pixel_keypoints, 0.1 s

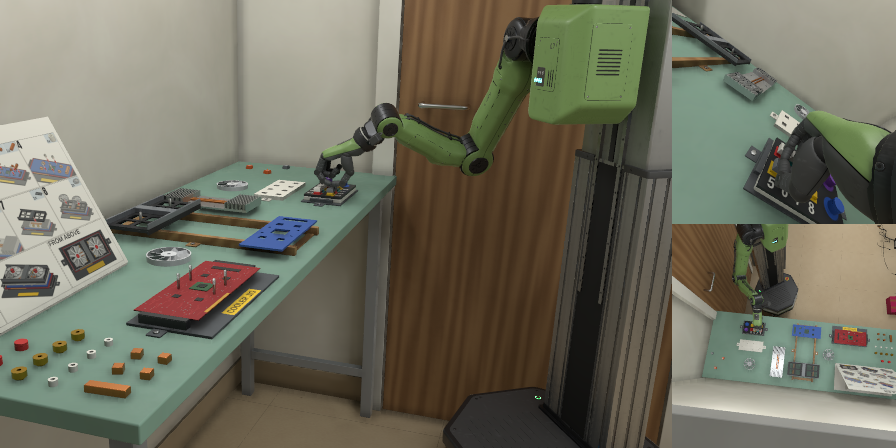R -14 -93 1793, -18 93 31, -94 -25 21, 0, tips 18 39 107, 20 52 108, 7 43 74, -10 40 66. Base. Camera 454, 3 -96 -28

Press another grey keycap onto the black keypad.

R502377500t500503500i500499500m500500499r500500499 B500500500
